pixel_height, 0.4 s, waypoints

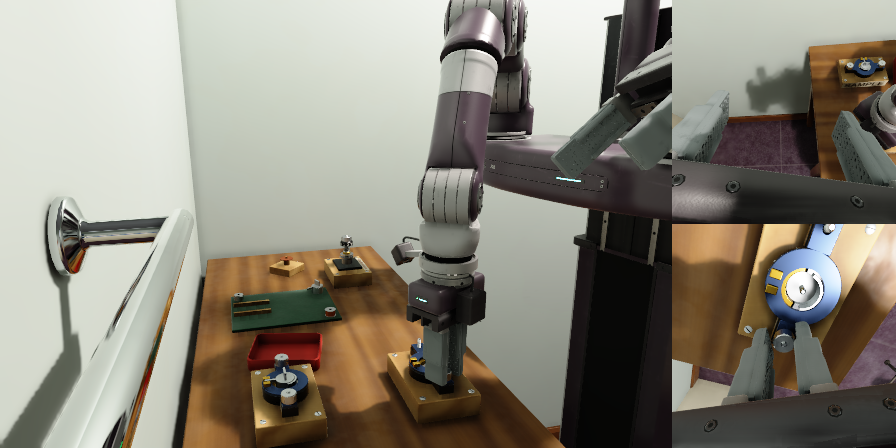R 130 339 575, 0 100 0, 75 0 66, 23. L 222 51 418, -75 63 -19, -6 22 97, 94. Base. Camera 401, -1 25 97, 100 2 0

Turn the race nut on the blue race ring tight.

R443367062500387500500 L601153350500500500500 B500500500
